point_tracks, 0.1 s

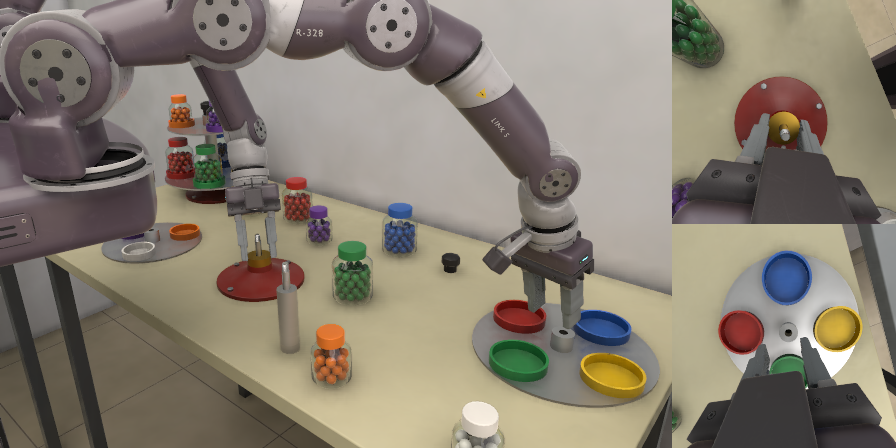R 309 120 801, 23 83 50, 58 29 -76, 46. L -142 53 1033, 11 99 -2, -98 11 -19, 41. Base. Camera 493, -2 -93 -38
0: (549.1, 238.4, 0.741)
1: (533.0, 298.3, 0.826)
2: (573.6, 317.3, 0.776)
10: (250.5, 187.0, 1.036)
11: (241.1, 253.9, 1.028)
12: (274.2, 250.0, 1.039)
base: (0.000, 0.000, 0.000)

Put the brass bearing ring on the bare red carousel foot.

0: (556.5, 242.4, 0.735)
1: (535.7, 300.9, 0.823)
2: (580.8, 317.1, 0.779)
10: (250.2, 187.6, 1.036)
11: (243.4, 254.2, 1.028)
12: (271.1, 251.0, 1.038)
